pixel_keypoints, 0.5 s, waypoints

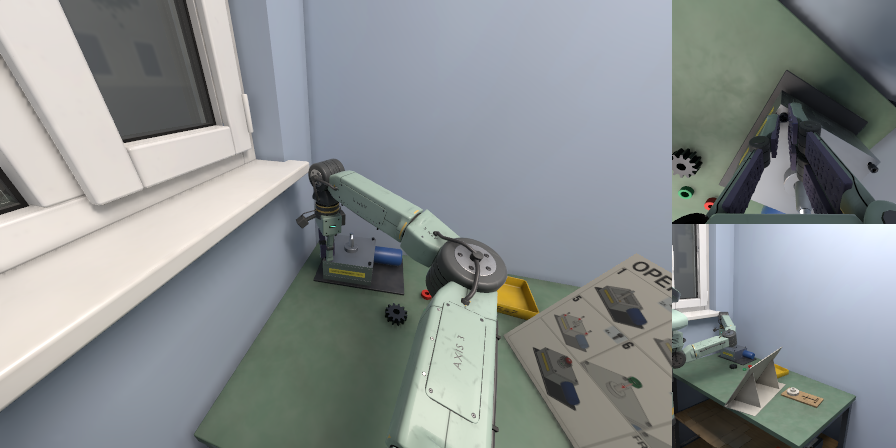R -23 89 695, 0 86 51, -33 -49 81, 9. Base. Camera 534, 0 -86 -51

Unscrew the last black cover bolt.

R489490506493541522486542489 B500500500
